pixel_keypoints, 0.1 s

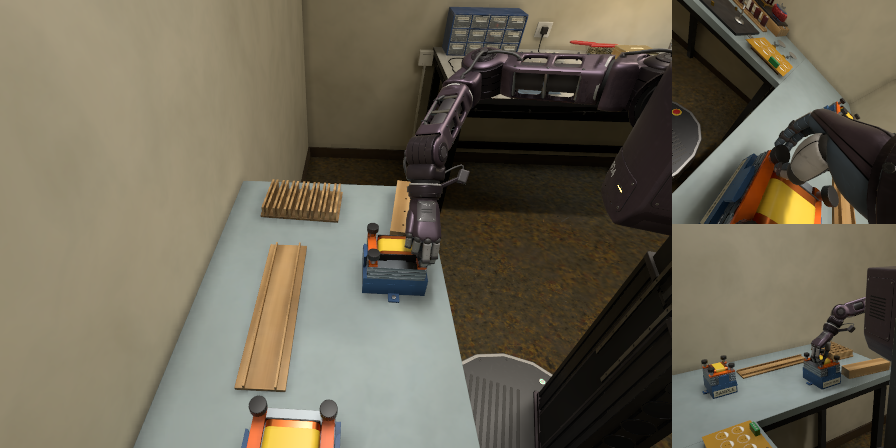R 177 61 762, -1 74 67, -5 67 -74, 15, tips 6 28 103, 20 55 105, 5 56 105, -8 34 53, -17 33 48. Base. Camera 662, 1 -75 -66

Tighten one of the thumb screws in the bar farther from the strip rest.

R598475501588539493586549509t512528487i497484494m499483492r500500498l500500498 B500500500
